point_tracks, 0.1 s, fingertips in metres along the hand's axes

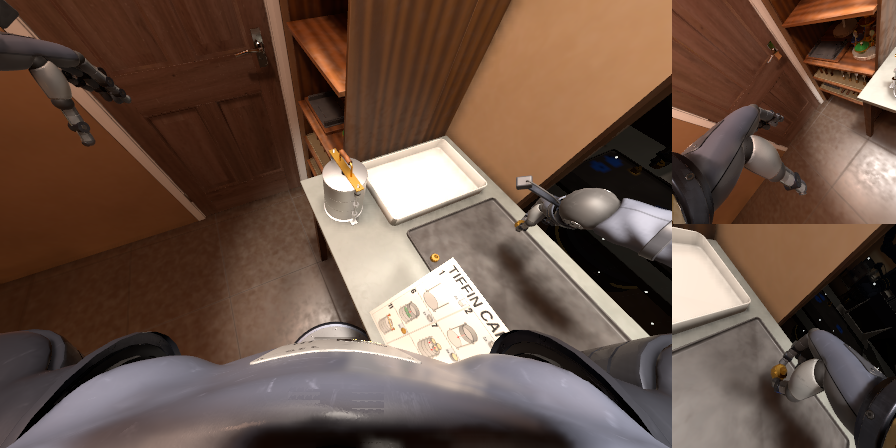R 509 -2 608, 1 51 86, 69 -62 36, 11, tips 15 27 124, 16 63 125, 7 45 63, -10 43 56, -22 41 51. L -403 -189 391, 0 51 86, 1 86 -51, 96, tips 15 12 123, 21 -106 124, 4 -106 125, -13 -107 122, -28 -104 102. Base. Camera 1484, 0 -51 -86
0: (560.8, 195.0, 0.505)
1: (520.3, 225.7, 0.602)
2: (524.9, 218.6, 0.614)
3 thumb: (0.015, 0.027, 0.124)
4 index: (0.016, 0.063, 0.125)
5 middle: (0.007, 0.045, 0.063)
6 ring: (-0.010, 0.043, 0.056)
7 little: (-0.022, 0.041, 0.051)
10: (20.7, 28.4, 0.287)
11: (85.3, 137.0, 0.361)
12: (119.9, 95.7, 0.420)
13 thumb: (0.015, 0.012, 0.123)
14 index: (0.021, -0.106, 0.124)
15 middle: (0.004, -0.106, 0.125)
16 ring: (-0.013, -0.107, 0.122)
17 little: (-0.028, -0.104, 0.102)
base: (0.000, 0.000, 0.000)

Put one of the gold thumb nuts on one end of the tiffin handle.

0: (550.1, 182.0, 0.501)
1: (512.3, 214.1, 0.600)
2: (514.0, 209.0, 0.609)
3 thumb: (0.016, 0.038, 0.122)
4 index: (0.017, 0.052, 0.122)
7 little: (-0.021, 0.041, 0.051)
10: (20.3, 28.4, 0.287)
11: (85.1, 137.1, 0.361)
12: (119.7, 95.7, 0.420)
